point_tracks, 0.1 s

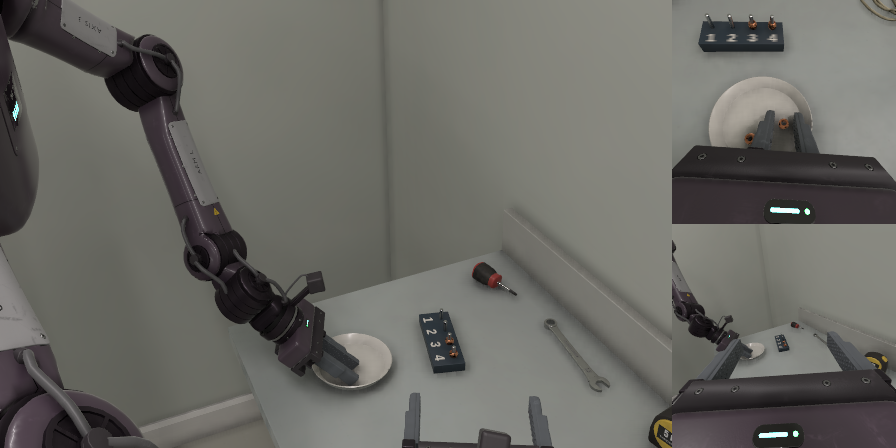R 142 190 804, 12 -46 88, 99 0 -13, 110. L 21 225 1212, 75 58 32, -4 52 -85, 24. Camera 842, -6 -85 -52
0: (478.8, 498.4, 0.699)
1: (409.9, 406.2, 0.813)
2: (538.3, 410.4, 0.796)
10: (289.0, 326.5, 1.174)
11: (348.1, 378.0, 1.194)
12: (348.8, 358.8, 1.231)

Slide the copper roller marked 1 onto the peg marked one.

0: (479.0, 498.6, 0.699)
1: (410.0, 406.4, 0.813)
2: (538.5, 410.5, 0.796)
10: (289.1, 326.5, 1.174)
11: (348.4, 372.7, 1.204)
12: (348.7, 363.9, 1.221)
